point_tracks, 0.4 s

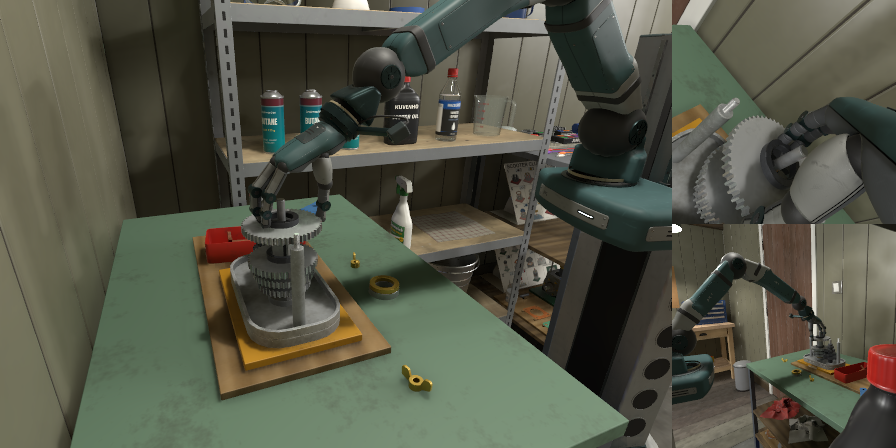R -63 -14 595, -16 90 39, -87 6 -49, 75, tips 16 2 125, 24 92 126, 6 92 126. Camera 1176, 1 -92 -38
0: (303.0, 133.3, 0.548)
1: (321.0, 212.2, 0.618)
2: (261.9, 215.6, 0.571)
3: (0.016, 0.002, 0.125)
4: (0.024, 0.092, 0.126)
5: (0.006, 0.092, 0.126)

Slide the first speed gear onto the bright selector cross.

0: (304.8, 156.2, 0.559)
1: (317.5, 231.5, 0.627)
2: (268.7, 235.2, 0.587)
3: (0.016, 0.039, 0.121)
4: (0.022, 0.074, 0.126)
5: (0.006, 0.074, 0.123)
